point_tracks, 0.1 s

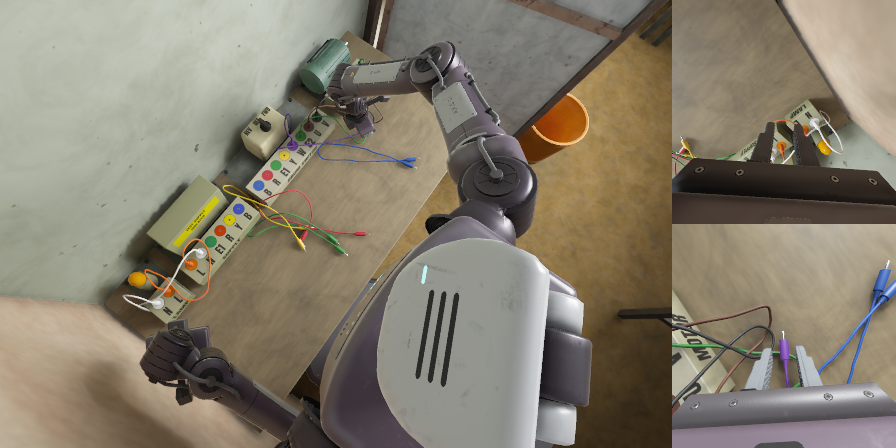R 95 -302 1205, 28 11 96, 41 89 -22, 30. L -324 245 840, -21 13 97, -97 12 -23, 24. Base. Camera 1939, 5 -25 -97
0: (356.7, 112.2, 1.091)
1: (361.9, 120.2, 1.211)
2: (368.7, 133.4, 1.200)
10: (176.6, 344.8, 0.723)
11: (176.1, 336.9, 0.835)
12: (197.2, 333.2, 0.845)
base: (0.000, 0.000, 0.000)

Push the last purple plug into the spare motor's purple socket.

0: (358.0, 114.0, 1.103)
1: (362.3, 122.0, 1.223)
2: (369.0, 135.1, 1.213)
10: (176.3, 344.9, 0.723)
11: (175.9, 336.9, 0.835)
12: (197.0, 333.3, 0.845)
